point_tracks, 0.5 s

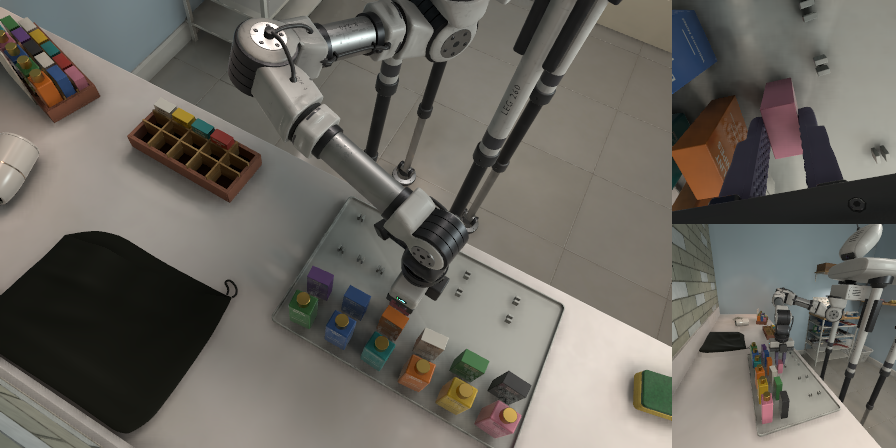R 124 124 894, -6 46 88, 56 -72 41, 23. Base. Camera 901, 5 -46 -89
0: (420.6, 267.8, 0.788)
1: (400.0, 303.8, 0.885)
2: (412.3, 284.9, 0.903)
base: (0.000, 0.000, 0.000)

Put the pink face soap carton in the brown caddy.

0: (421.7, 259.8, 0.768)
1: (403.8, 292.5, 0.870)
2: (409.8, 283.4, 0.878)
